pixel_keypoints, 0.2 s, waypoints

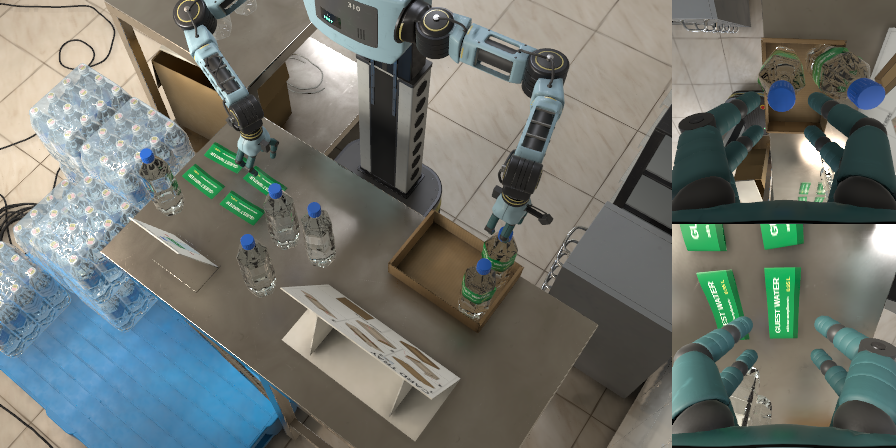R -211 -175 2053, 5 47 88, 64 -70 33, 55, tips 18 -36 131, 19 36 131, -19 36 131, -19 -36 131. L 388 2 1717, 5 46 88, -61 72 -34, 42, tips 19 29 131, 19 -29 131, -19 -29 131, -19 29 131. Base. Camera 1840, -5 -47 -88

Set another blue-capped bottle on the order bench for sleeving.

R416366500412419499433389501t500500500i500500500m500500500r500500500 L654452495639508494656474496t500500500i500499500m500499500r500501500 B500500500
